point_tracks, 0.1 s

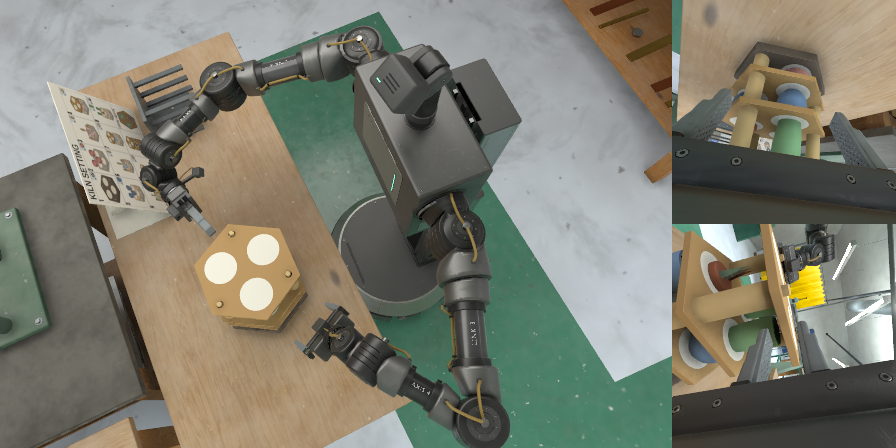R -330 12 1311, 70 67 -25, -2 -33 -94, 29. L -54 255 1280, -43 -7 90, -62 74 -24, 110. Base. Camera 1495, -2 -33 -94
0: (178.3, 197.0, 1.340)
1: (209.5, 230.6, 1.334)
2: (204.7, 224.5, 1.287)
10: (334.2, 337.0, 1.172)
11: (297.2, 344.9, 1.264)
12: (329.7, 304.0, 1.295)
base: (0.000, 0.000, 0.000)

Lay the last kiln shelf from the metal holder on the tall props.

0: (166.1, 183.9, 1.353)
1: (199.0, 219.6, 1.365)
2: (189.5, 207.8, 1.281)
10: (334.1, 336.9, 1.171)
11: (297.0, 344.7, 1.263)
12: (329.6, 303.8, 1.295)
